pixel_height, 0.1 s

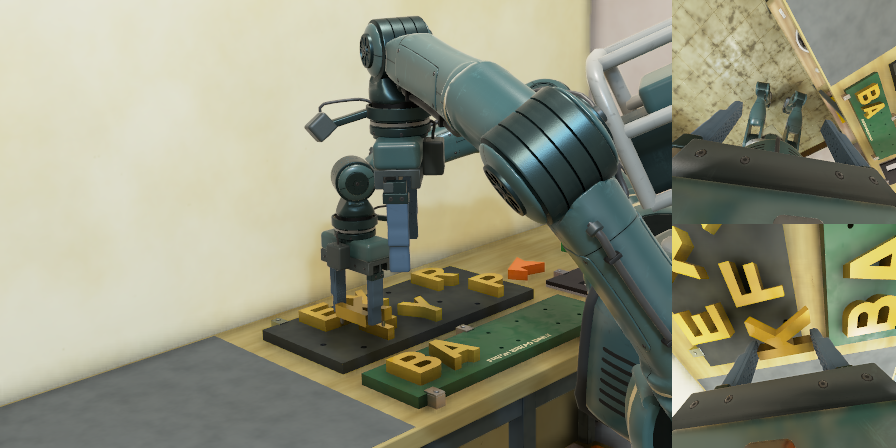R 4 541 1463, -2 100 0, 65 1 -76, 70. L 57 310 1038, 0 100 0, 14 0 99, 110. Base. Camera 604, -1 26 96, 100 5 0

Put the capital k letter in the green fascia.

R387303073499500499484 L403242294 B500500500
